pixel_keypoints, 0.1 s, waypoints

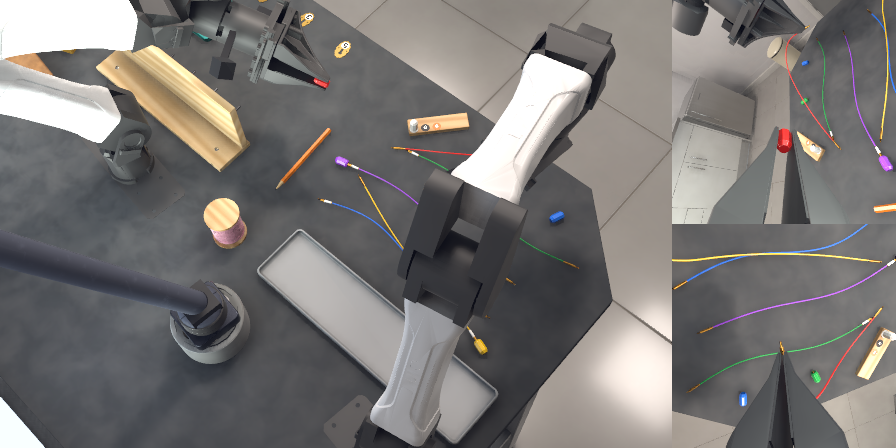R 183 -41 1063, -17 37 91, -66 -73 17, 2. L -21 -186 1089, 92 37 10, -34 67 65, 11. Camera 1073, -9 -45 -89

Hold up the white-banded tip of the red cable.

R672376512627445508623426508 L415262506496328505502305508
